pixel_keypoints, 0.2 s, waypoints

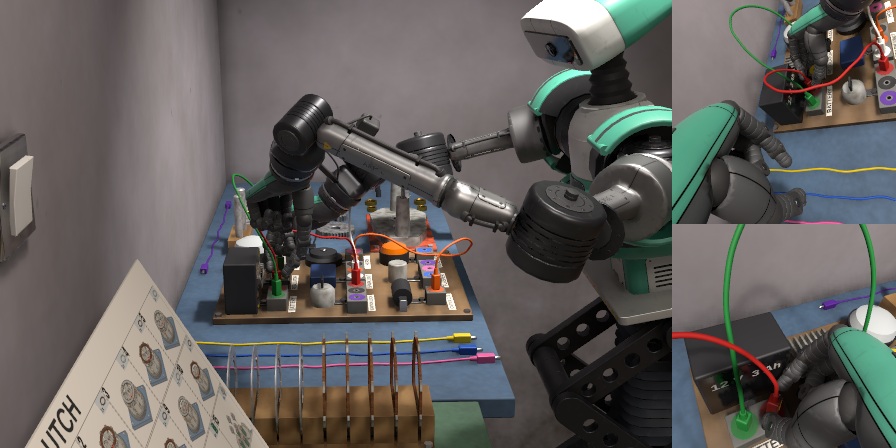R -93 72 1582, -29 95 -9, -73 -16 67, 11, tips 16 29 124, 16 66 125, 7 44 74, -10 40 66, -22 39 60. L -57 31 1356, 10 94 33, 47 25 -85, 11, tips 15 -28 124, 15 -65 125, 6 -44 74, -10 -40 66, -21 -39 59. Base. Camera 591, -2 -96 -29

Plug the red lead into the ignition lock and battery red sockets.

R471447504455553505444548503t500500500i500500500m500499499l500500499 L447411500462537502454529499t501500500i500501500m500500500r500500500l501500499 B500500500
